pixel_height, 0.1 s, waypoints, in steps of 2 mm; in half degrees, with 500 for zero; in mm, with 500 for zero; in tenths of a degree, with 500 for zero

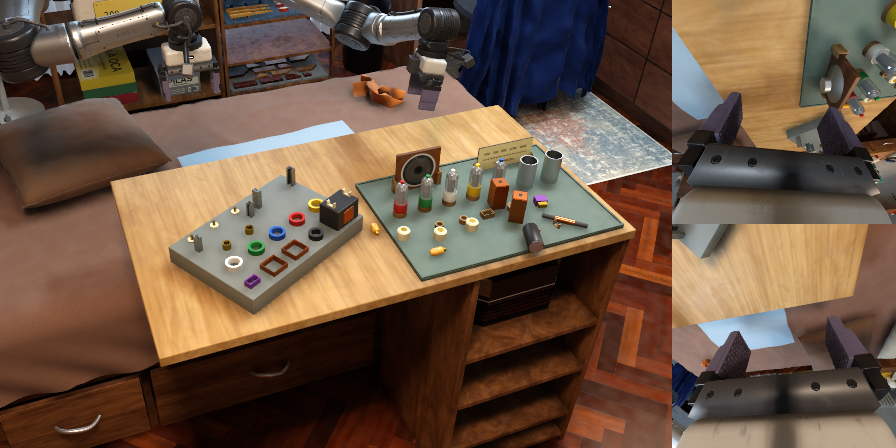R -301 796 1458, 0 100 0, -93 0 -36, 94. L 214 878 1584, -16 97 -17, 15 -15 -98, 94. Base. Camera 1829, 1 62 78, 100 -1 0

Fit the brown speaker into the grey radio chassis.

R190088517 L420112471503494499500
